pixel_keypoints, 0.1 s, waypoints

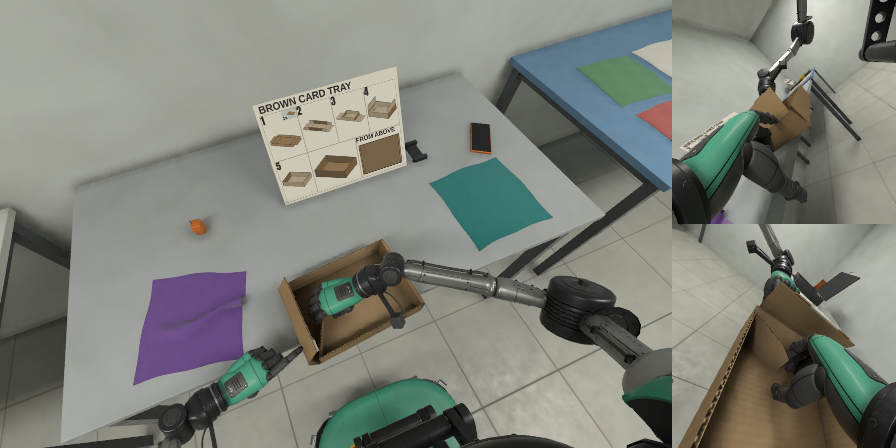R -19 228 772, -23 56 80, -93 11 -35, 28, tips 16 27 124, 21 70 125, 4 69 125, -12 70 122, -27 72 109. L -126 326 717, 47 4 88, -67 67 33, 77, tips 15 12 123, 15 -116 119, 6 -44 74, -10 -40 66, -21 -39 59. Base. Camera 1601, -4 -51 -86

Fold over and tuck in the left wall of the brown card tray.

R504612529505633530479643520t489475501i500500501m500501500r500500500l500500500 L414734511439718506462690516t500500500i502522508m500500500r500500500l500500499 B500500500
